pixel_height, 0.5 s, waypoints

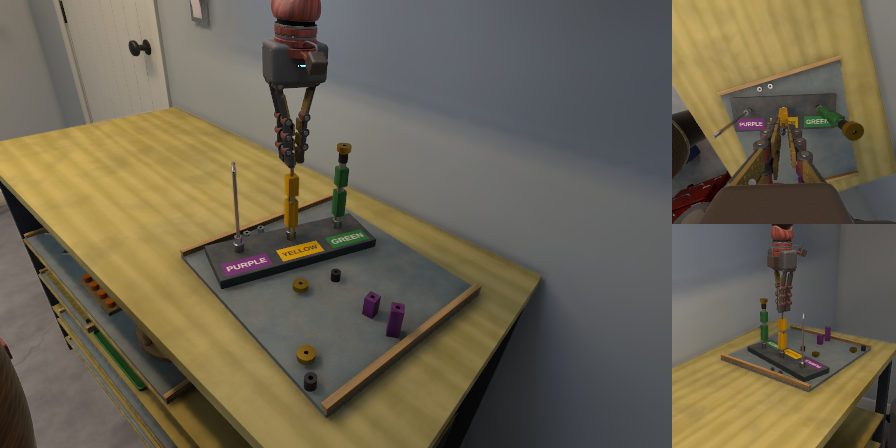R -53 284 656, 0 100 0, 88 0 48, 11. Base. Camera 496, 4 54 84, 100 -8 0

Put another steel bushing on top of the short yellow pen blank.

R292162193500500500498 B500500500
